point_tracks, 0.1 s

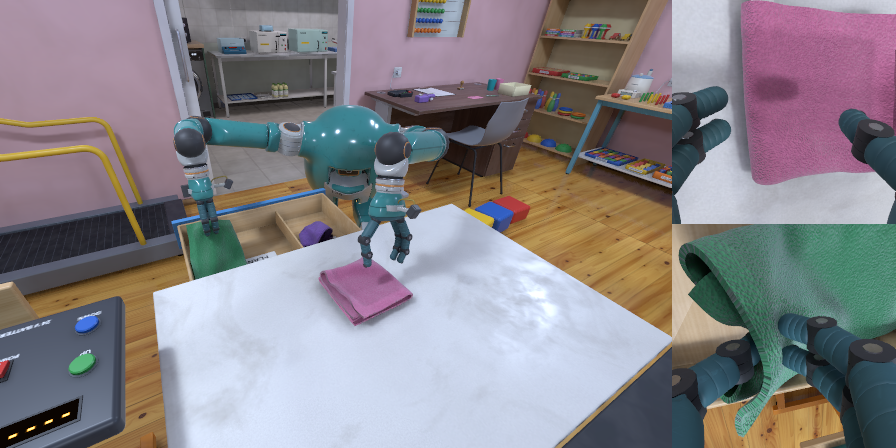R -347 14 884, 8 93 36, 47 29 -83, 5, tips 0 -18 146, 12 5 147, -12 4 147. L 105 75 710, -5 98 21, -83 8 -56, 70, tips 0 44 145, 12 -43 147, -12 -43 147. Base. Camera 1279, 3 -83 -55
0: (199.6, 186.0, 0.840)
1: (209.2, 226.6, 0.894)
2: (210.5, 229.3, 0.873)
3: (0.000, -0.018, 0.146)
4: (0.012, 0.005, 0.147)
5: (-0.012, 0.004, 0.147)
10: (386.9, 203.2, 0.684)
11: (366.6, 259.3, 0.684)
12: (396.7, 253.8, 0.735)
13: (0.000, 0.044, 0.145)
14: (0.012, -0.043, 0.147)
15: (-0.012, -0.043, 0.147)
base: (0.000, 0.000, 0.000)

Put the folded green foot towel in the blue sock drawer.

0: (200.4, 193.1, 0.868)
1: (209.1, 230.5, 0.929)
2: (210.3, 233.3, 0.913)
3: (0.000, 0.000, 0.138)
4: (0.012, -0.009, 0.141)
5: (-0.012, -0.010, 0.140)
10: (386.8, 203.3, 0.684)
11: (366.5, 259.4, 0.685)
12: (396.7, 253.9, 0.735)
13: (0.000, 0.044, 0.146)
15: (-0.012, -0.042, 0.147)
